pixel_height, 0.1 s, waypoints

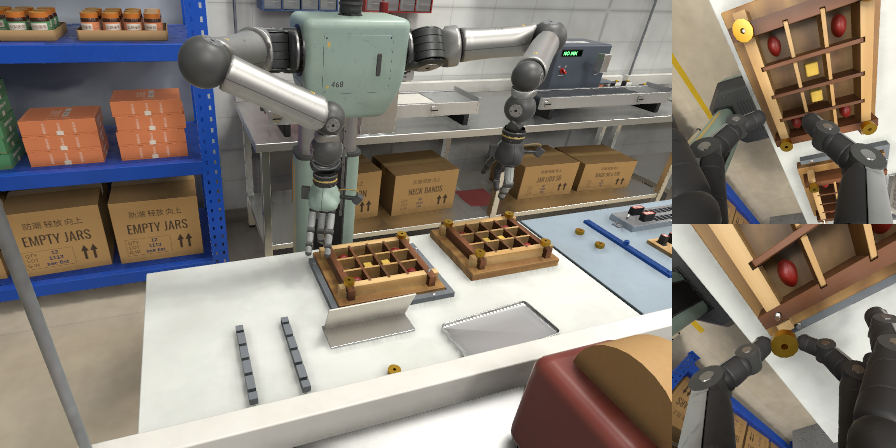R -7 615 1001, 0 100 0, -13 0 -99, 22, tips 0 -20 145, 23 79 145, 0 19 146, -23 86 142. L 487 541 1158, 0 100 0, -4 0 -100, 34, tips 0 27 145, 23 -103 129, 0 -25 146, -23 -102 129. Base. Camera 713, 2 50 86, 100 -4 0

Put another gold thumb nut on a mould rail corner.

R328234095501491499486t500507498i500500500m500488496r500501500 L498189172500502500499t500500499i500500500m500501500r500501501 B500500500
